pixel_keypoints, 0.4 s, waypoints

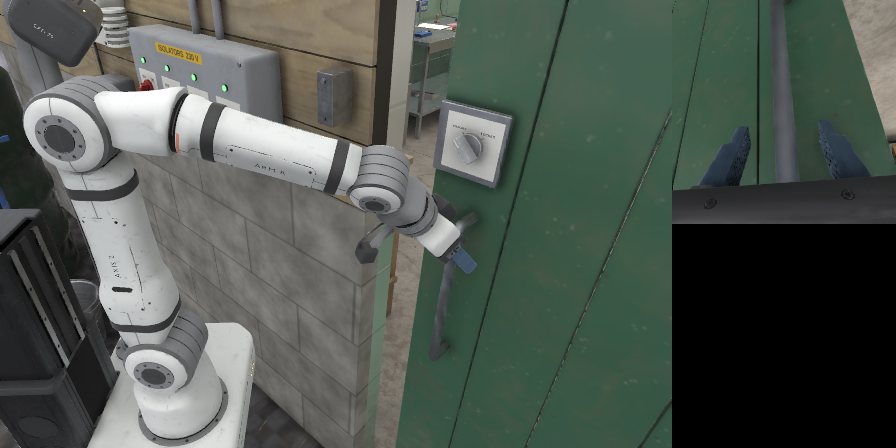R 187 46 706, 59 45 66, -45 -49 74, 60. Camera 1579, 1 -84 -55

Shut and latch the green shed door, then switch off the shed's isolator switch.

R583493508624552532611535484
